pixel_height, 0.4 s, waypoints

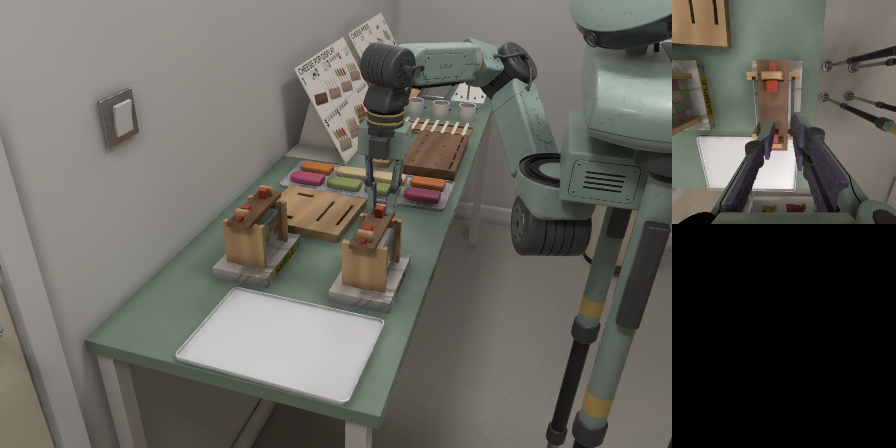R 84 499 979, 0 100 0, 95 0 -33, 23. Base. Camera 694, 0 49 87, 100 0 0

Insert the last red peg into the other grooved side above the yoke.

R376197221500500500540 B500500500
